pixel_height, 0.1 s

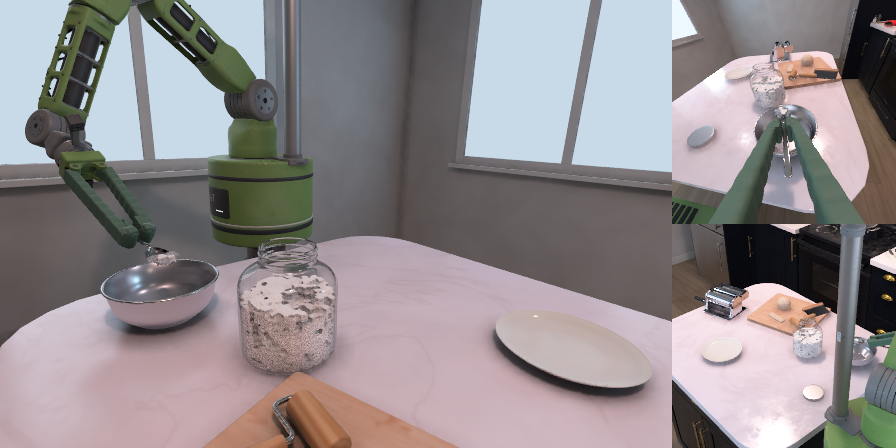R -350 186 615, 71 51 -49, -57 0 -82, 6. Camera 324, 1 26 97, 100 -2 0

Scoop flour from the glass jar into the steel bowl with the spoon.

R135231139500500501495
